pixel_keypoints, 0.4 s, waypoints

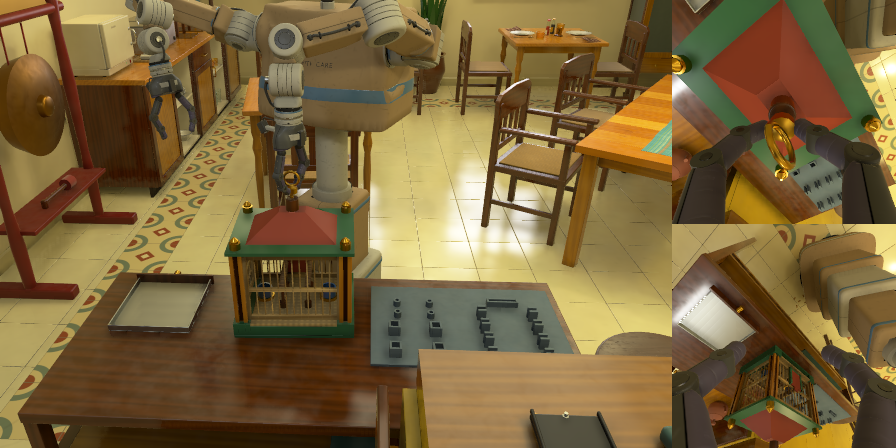R -432 -256 1554, 19 93 30, 69 -34 64, 69, tips 0 -43 146, 0 42 147. L -97 -84 1264, 1 88 47, 56 -39 73, 18, tips 0 16 145, 0 -19 146. Base. Camera 854, -1 -88 -47

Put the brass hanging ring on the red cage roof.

R330293500327366498357353502t500500500i500500500 L453371504459445500452451508t500487495i500519492 B500501499
